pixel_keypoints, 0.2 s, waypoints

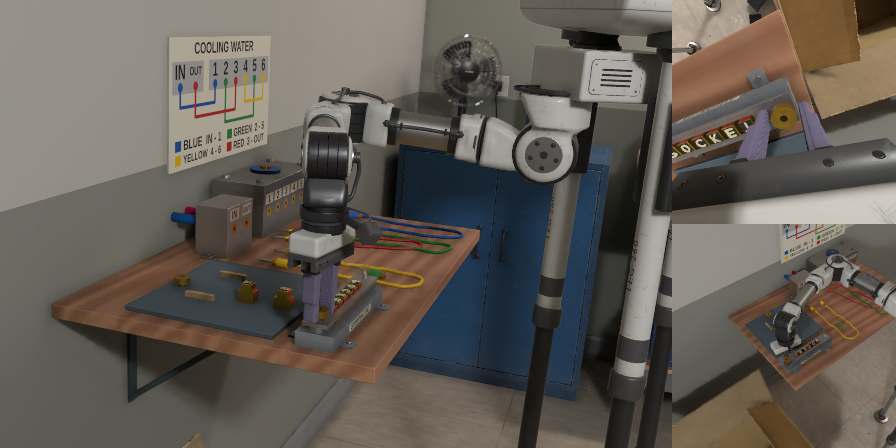R -24 122 1159, -5 97 26, -48 20 -85, 36. Base. Camera 470, 6 -97 -25

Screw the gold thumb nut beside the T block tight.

R486505500483614506482637494 B500500500
